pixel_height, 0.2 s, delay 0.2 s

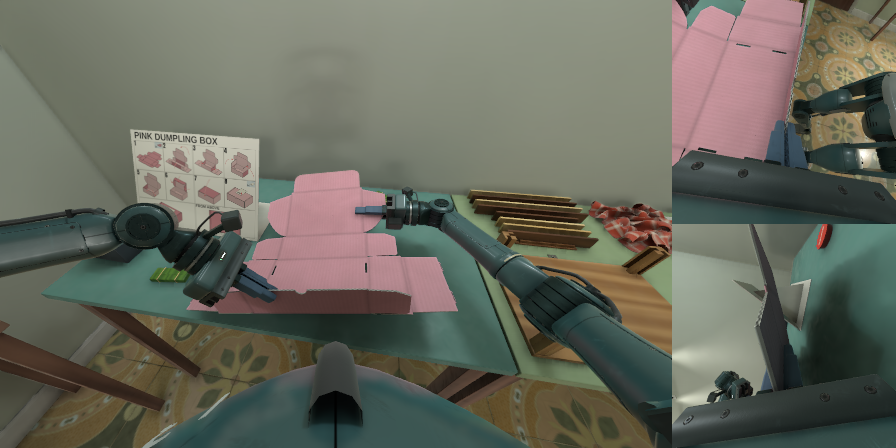R 66 395 489, -98 11 17, 16 93 34, 2. L -121 365 217, 68 73 -8, -8 -4 -100, 2. Base. Head 0 42. Camera 509, 0 67 74, 100 0 0

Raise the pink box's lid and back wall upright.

R357210132534495503498 L272287140502499505498 B500500500 E499500
